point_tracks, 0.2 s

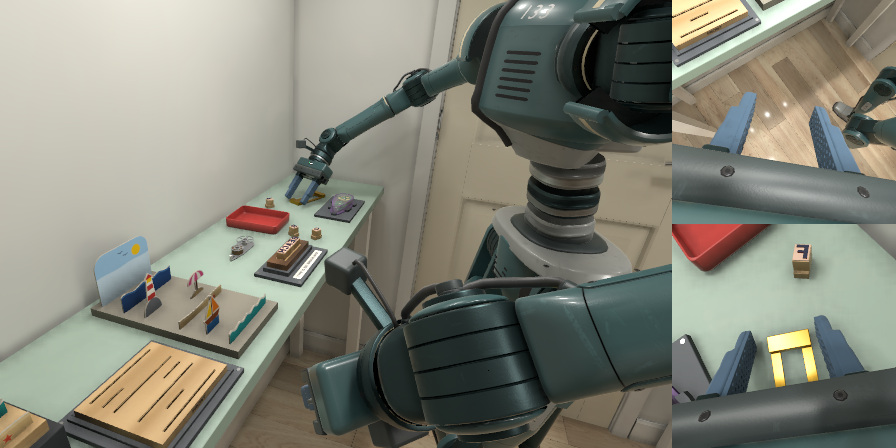R -117 -80 1179, -50 85 -19, -74 -30 60, 56. L 4 159 387, -33 41 85, 90 -14 41, 52. Base. Camera 438, 5 -91 -41
0: (316.1, 163.2, 1.201)
1: (304.5, 199.7, 1.156)
2: (287.1, 192.9, 1.202)
10: (395.3, 374.7, 0.285)
11: (371.2, 374.4, 0.402)
12: (305.4, 396.7, 0.373)
base: (0.000, 0.000, 0.000)

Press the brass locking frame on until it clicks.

0: (315.9, 164.3, 1.205)
1: (303.8, 200.5, 1.160)
2: (287.1, 193.8, 1.206)
